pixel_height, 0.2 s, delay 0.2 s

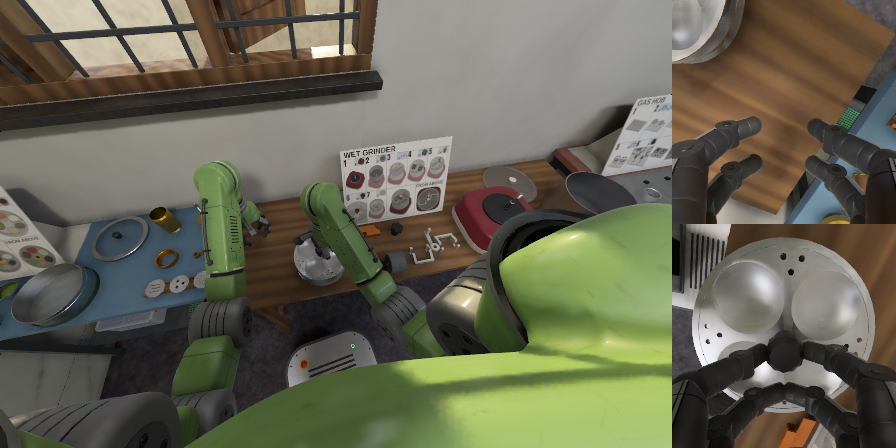R -36 662 323, -1 100 1, -53 -1 85, 24, tips 17 -19 145, 18 21 145, -18 5 141, -18 -5 141. L -263 627 350, 1 100 0, -80 0 -60, 37, tips 18 26 146, 18 -27 147, -18 -27 147, -18 27 147. Base. Camera 788, 0 85 53, 100 0 0

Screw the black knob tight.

R324246128500484498486t501529485i497456475m500475484r500525484 L253234161500500500501t500500500i500500500m500500500r500499500 B500500500
